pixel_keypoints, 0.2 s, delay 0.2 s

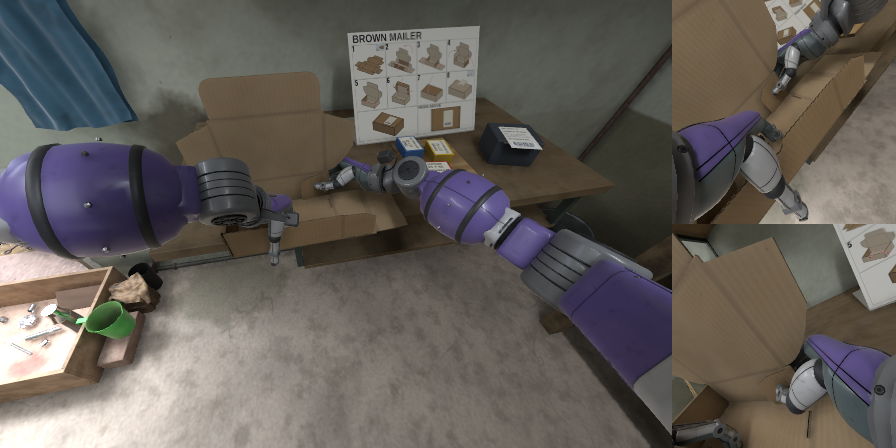R -45 -93 601, -89 43 18, -21 -72 66, 3, tips 17 43 119, 20 60 123, 4 61 123, -12 62 120. L -110 30 521, -1 71 70, -14 69 -71, 96, tips 15 9 124, 21 -102 126, 5 -109 124, -12 -103 122. Base. Camera 1245, 0 -67 -74

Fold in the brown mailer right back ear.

R525406501481444504480438497t500503500i502493499m501495500r500499500 L438457521439555516453502504t500500500i500498499m499512502r500499500 B500500500
